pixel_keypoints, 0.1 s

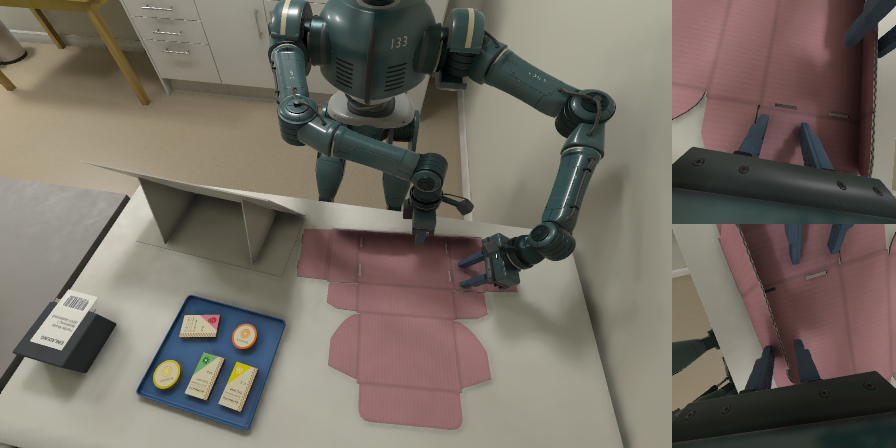R 208 28 794, 10 63 77, -15 78 -61, 29. L 316 122 777, -50 43 75, 14 -82 55, 43. Base. Camera 738, -1 -55 -83

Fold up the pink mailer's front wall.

R586478509581515505581534510 L671549510625554512627593508 B500500500
